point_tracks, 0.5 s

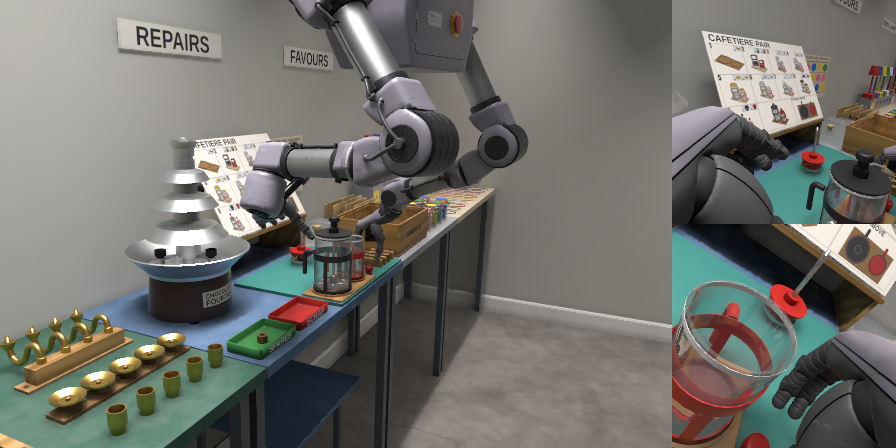R 94 83 1565, -1 97 23, -76 -15 63, 43, tips 16 17 125, 23 75 125, 5 75 125, -11 40 66, -27 38 59. L -87 -2 1194, 47 54 70, 56 43 -71, 96, tips 15 10 124, 26 -103 125, 5 -104 125, -16 -104 121, -39 -101 104. Base. Camera 513, 1 -97 -23
0: (368.8, 211.1, 1.538)
1: (376.7, 254.2, 1.545)
2: (359.2, 250.0, 1.585)
3: (0.016, 0.017, 0.125)
4: (0.023, 0.075, 0.125)
5: (0.005, 0.075, 0.125)
6: (-0.011, 0.040, 0.066)
7: (-0.027, 0.038, 0.059)
10: (264.3, 190.1, 1.110)
11: (308.9, 233.9, 1.153)
12: (282.2, 211.1, 1.235)
13: (0.015, 0.010, 0.124)
14: (0.026, -0.103, 0.125)
15: (0.005, -0.104, 0.125)
16: (-0.016, -0.104, 0.121)
17: (-0.039, -0.101, 0.104)
base: (0.000, 0.000, 0.000)

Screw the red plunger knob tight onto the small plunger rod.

0: (368.5, 224.3, 1.547)
1: (376.3, 267.0, 1.554)
2: (359.1, 262.7, 1.594)
3: (0.015, 0.018, 0.125)
5: (0.005, 0.076, 0.125)
6: (-0.011, 0.040, 0.067)
7: (-0.027, 0.038, 0.060)
10: (264.3, 190.0, 1.111)
11: (309.0, 233.7, 1.153)
12: (282.2, 211.0, 1.236)
14: (0.026, -0.104, 0.125)
17: (-0.040, -0.101, 0.104)
